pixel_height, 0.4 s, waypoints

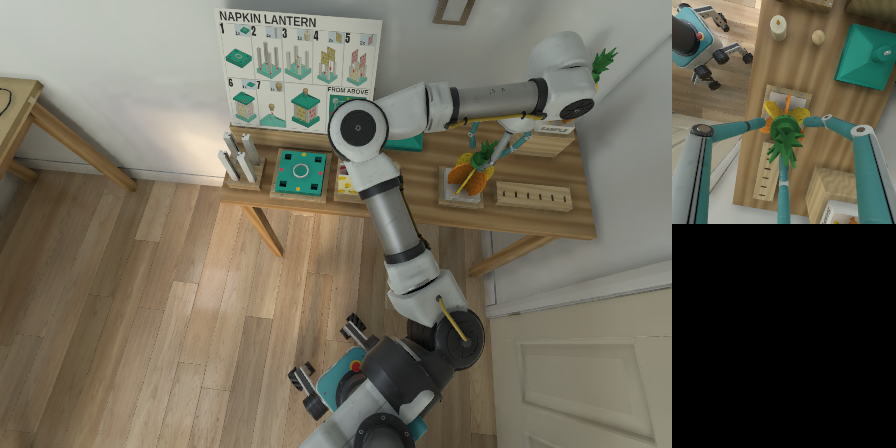R 384 708 457, 0 100 0, 41 0 91, 65, tips 0 -38 199, 35 20 199, -33 19 199. Base. Camera 893, 0 93 36, 100 0 0

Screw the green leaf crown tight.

R487154196500385500501t500500500i500500500m499500500 B500500500
